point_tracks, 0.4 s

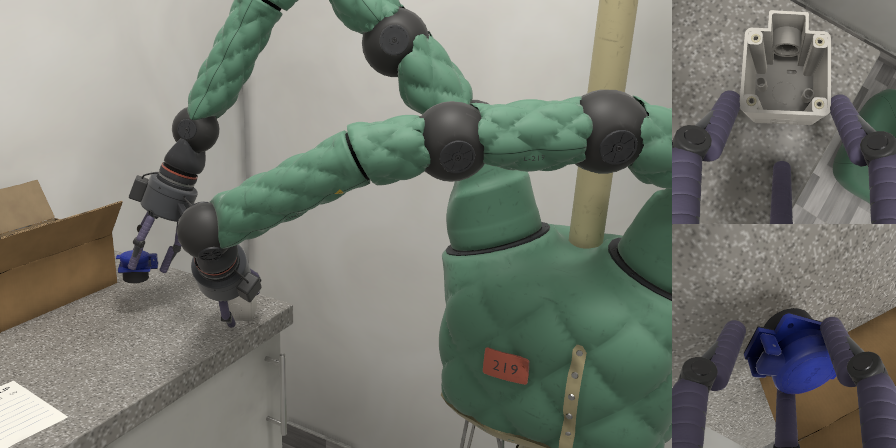R -329 61 1159, -40 89 20, -29 9 -95, 56. L -171 127 1126, 2 48 87, 89 -41 21, 64. Camera 1404, 1 -95 -33
0: (168.7, 195.9, 1.135)
1: (156.3, 255.7, 1.195)
2: (131.6, 261.8, 1.123)
10: (220.4, 268.6, 1.021)
11: (255.6, 288.2, 1.134)
12: (209.5, 310.1, 1.117)

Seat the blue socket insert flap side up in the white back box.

0: (177.8, 183.0, 1.159)
1: (160.1, 243.5, 1.208)
2: (144.1, 248.0, 1.142)
10: (220.6, 268.8, 1.021)
11: (253.1, 289.8, 1.134)
12: (212.1, 309.1, 1.118)
